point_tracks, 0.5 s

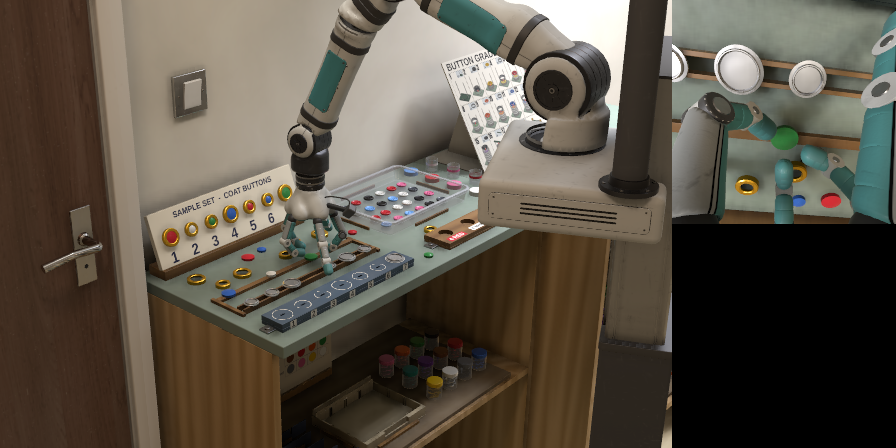R -51 60 2201, 1 92 40, -100 1 0, 33, tips 0 -24 132, 111 -36 131, 14 20 133, -14 20 132, -109 -35 133. Base. Camera 955, -1 -92 -40
0: (309.6, 198.4, 2.153)
1: (323.2, 251.6, 2.201)
2: (297.8, 251.8, 2.201)
3: (0.000, -0.024, 0.132)
4: (0.111, -0.036, 0.131)
5: (0.014, 0.020, 0.133)
6: (-0.014, 0.020, 0.132)
7: (-0.109, -0.035, 0.133)
base: (0.000, 0.000, 0.000)

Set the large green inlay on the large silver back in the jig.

0: (309.3, 203.5, 2.158)
1: (320.1, 256.5, 2.206)
2: (300.2, 256.6, 2.206)
3: (0.000, -0.020, 0.132)
4: (0.113, -0.037, 0.129)
5: (0.011, 0.015, 0.133)
6: (-0.011, 0.015, 0.133)
7: (-0.113, -0.037, 0.129)
